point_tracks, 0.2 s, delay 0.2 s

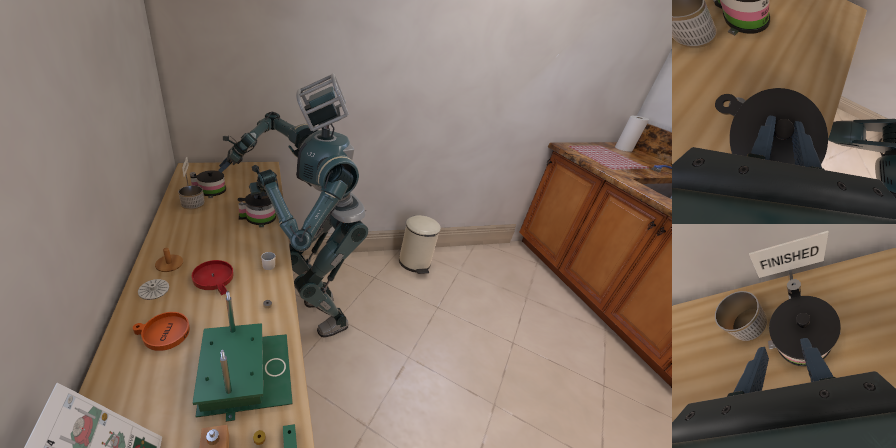R -596 -294 1877, -73 63 26, -18 -55 81, 46. L -360 -136 1698, -34 28 90, 90 -19 39, 25. Base. Camera 1769, 7 -83 -55
0: (235.9, 151.1, 1.845)
1: (220.1, 169.4, 1.850)
2: (221.1, 164.0, 1.904)
10: (262.6, 184.8, 1.590)
11: (263.3, 193.5, 1.707)
12: (254.0, 195.0, 1.689)
base: (0.000, 0.000, 0.000)

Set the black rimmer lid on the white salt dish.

10: (263.1, 185.6, 1.607)
11: (261.1, 194.5, 1.719)
12: (257.0, 195.2, 1.711)
